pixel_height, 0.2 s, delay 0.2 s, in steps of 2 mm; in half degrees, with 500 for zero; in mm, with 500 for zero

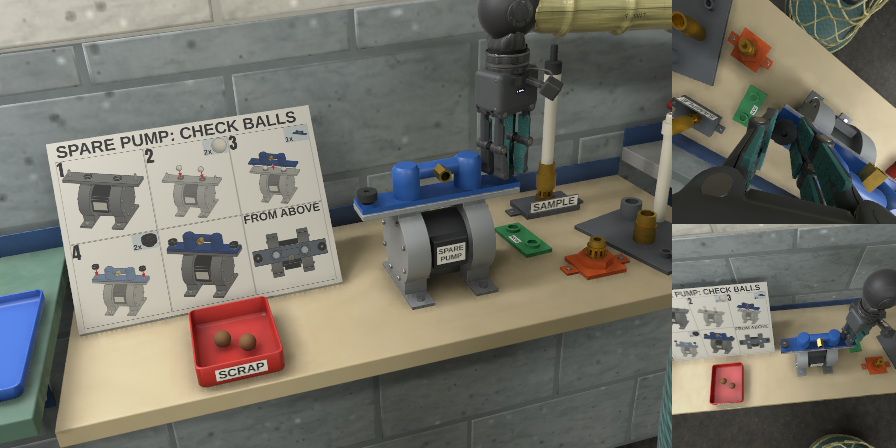R 230 419 1012, 0 100 -1, -84 0 -54, 28. Camera 1406, -3 45 89, 100 8 0

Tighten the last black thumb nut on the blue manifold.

R503160493500595499490
